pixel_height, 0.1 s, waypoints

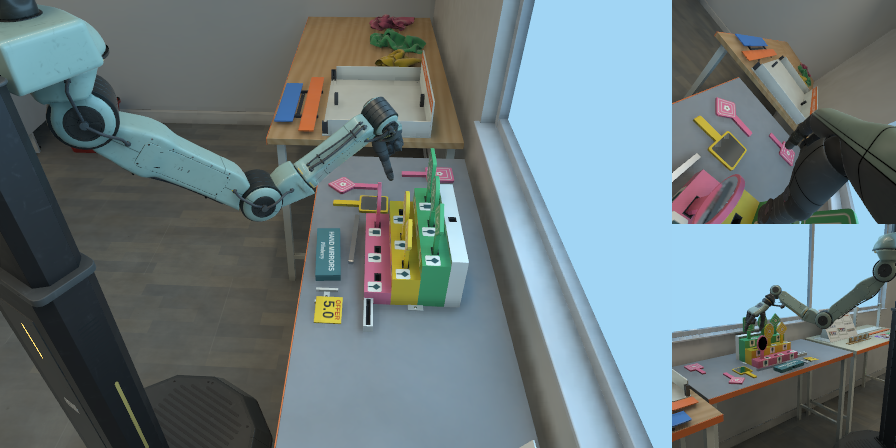R 145 756 1225, 27 96 8, 4 -9 100, 63, tips 19 0 149, 19 111 150, 8 52 89, -13 48 79. Base. Camera 994, 0 63 78, 100 1 0

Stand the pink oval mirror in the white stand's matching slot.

R385168230496500526499t500500500i500500500m500500500r500500500 B500500500
